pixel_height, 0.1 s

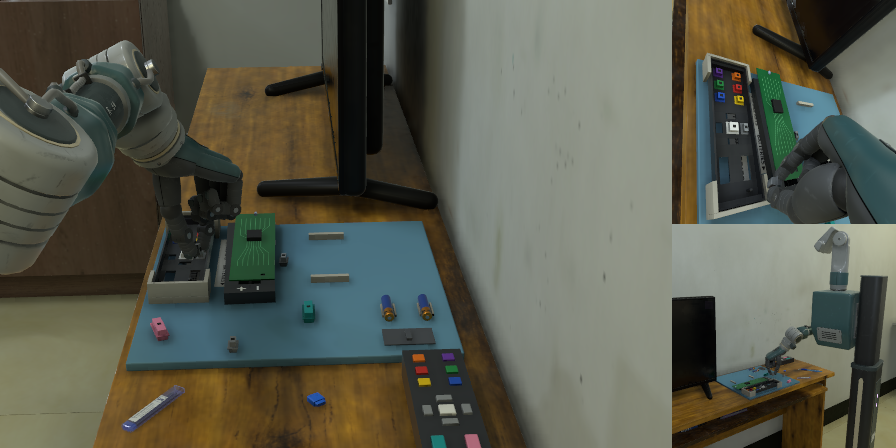R -156 440 986, 3 100 -3, 56 1 83, 0, tips 15 36 125, 16 58 125, 7 44 70, -10 41 62, -21 40 56. Base. Camera 516, 0 39 92, 100 1 0

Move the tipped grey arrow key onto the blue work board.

R199249075485496478500t500503499i501497500m500500500r500500500l500500500 B500500500
